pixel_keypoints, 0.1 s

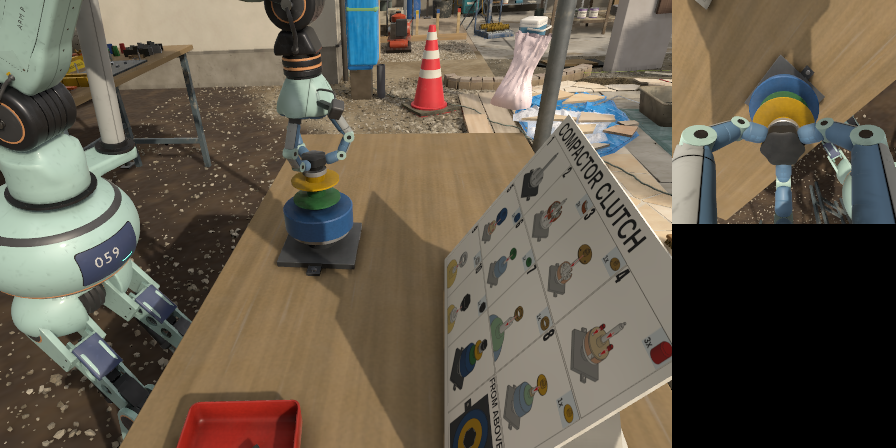R -38 -102 762, 8 85 52, -100 8 1, 36, tips 0 -27 132, 22 12 132, -22 12 132. Base. Camera 480, -6 -85 -52

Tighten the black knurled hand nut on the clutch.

R469304499489408498465410500t500504498i489497495m511494494 B500500500
